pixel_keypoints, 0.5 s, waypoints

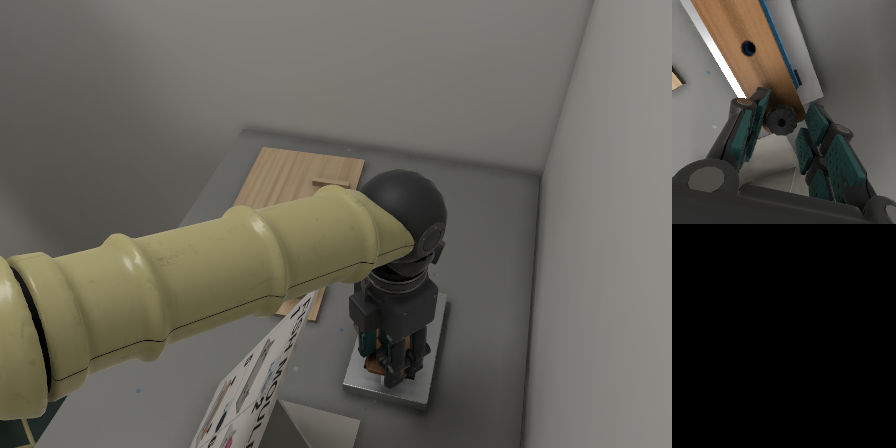R 65 154 714, 3 70 71, 55 58 -60, 40. Camera 711, -2 -70 -71

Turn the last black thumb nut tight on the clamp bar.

R558599500529693475578688526
